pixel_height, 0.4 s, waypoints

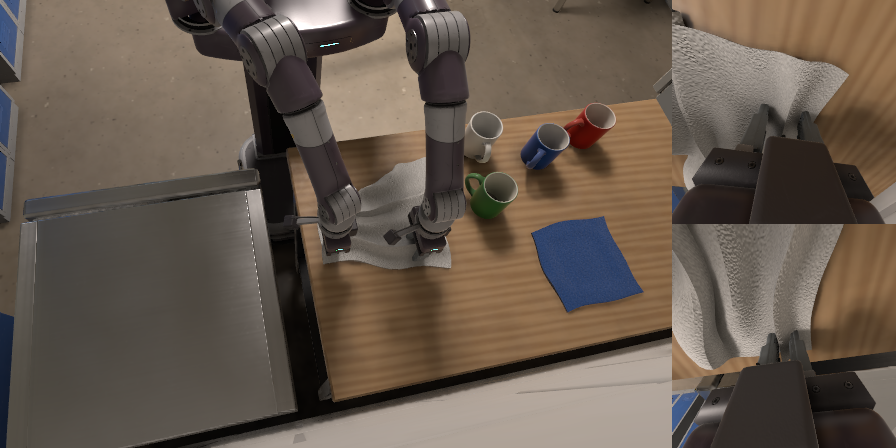R 58 943 346, 0 100 0, 21 0 -98, 19. L 252 943 349, 1 100 -1, 20 -1 -98, 43. Camera 987, 7 92 39, 100 -7 0

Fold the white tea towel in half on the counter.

R329245040501500501500 L415245041501500500490
